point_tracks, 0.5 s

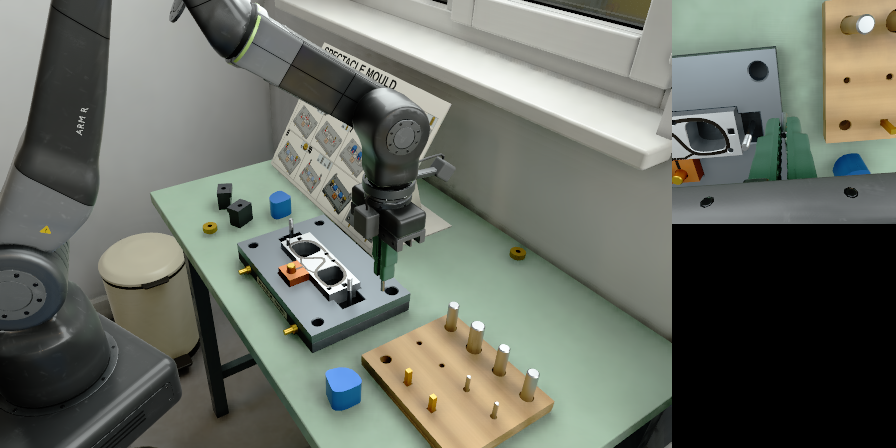R 70 65 814, 1 83 55, 52 47 -71, 5. Camera 611, 0 -83 -56
0: (386.9, 197.3, 0.747)
1: (378.2, 263.5, 0.822)
2: (388.0, 272.4, 0.805)

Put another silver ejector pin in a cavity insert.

0: (330.6, 157.2, 0.821)
1: (327.8, 221.8, 0.895)
2: (334.3, 227.8, 0.881)
